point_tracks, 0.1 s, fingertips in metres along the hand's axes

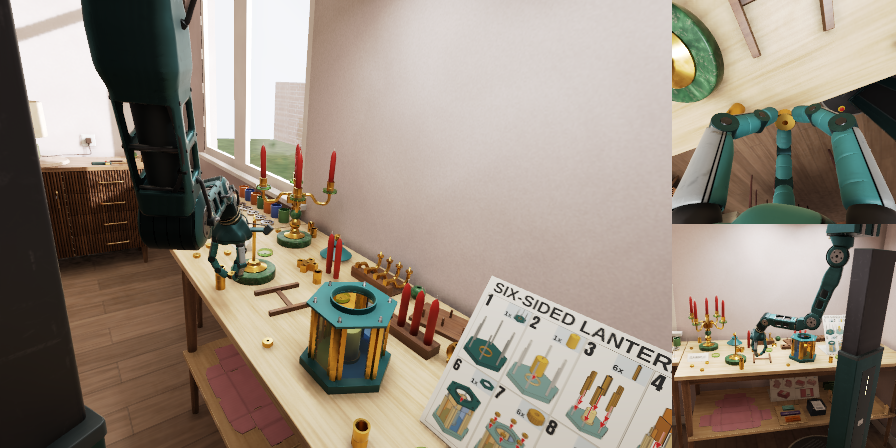R -274 127 922, -9 94 32, -28 29 -92, 19, tips 0 -17 152, 16 9 152, -15 9 152. Base. Camera 544, 9 -94 -33
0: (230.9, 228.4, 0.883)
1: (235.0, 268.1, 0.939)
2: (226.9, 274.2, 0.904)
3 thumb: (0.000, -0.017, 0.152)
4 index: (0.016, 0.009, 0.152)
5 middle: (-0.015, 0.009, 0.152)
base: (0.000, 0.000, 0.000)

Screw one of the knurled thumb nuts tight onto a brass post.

0: (230.6, 228.4, 0.882)
1: (233.3, 269.1, 0.932)
2: (228.3, 272.9, 0.910)
3 thumb: (0.000, -0.006, 0.146)
4 index: (0.001, 0.001, 0.144)
5 middle: (0.000, 0.000, 0.143)
base: (-0.002, 0.000, 0.055)
